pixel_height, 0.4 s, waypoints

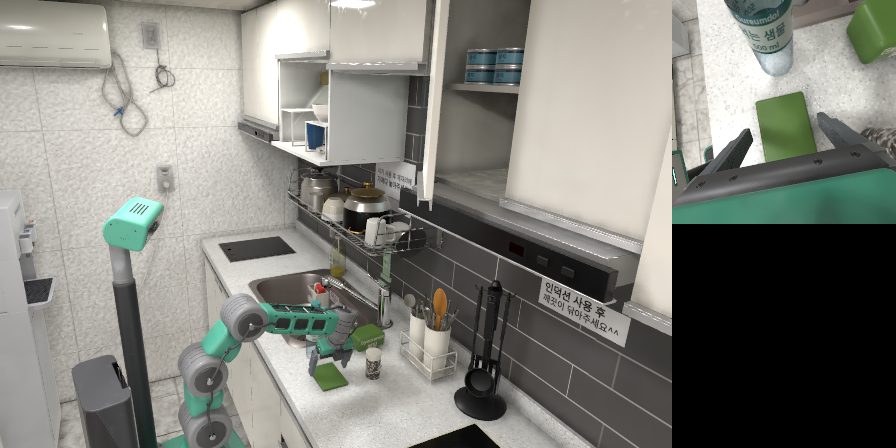R -6 948 1384, -17 92 35, 90 0 43, 110. Camera 987, 1 30 95, 100 -2 0

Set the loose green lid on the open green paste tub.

R327372018500500500500
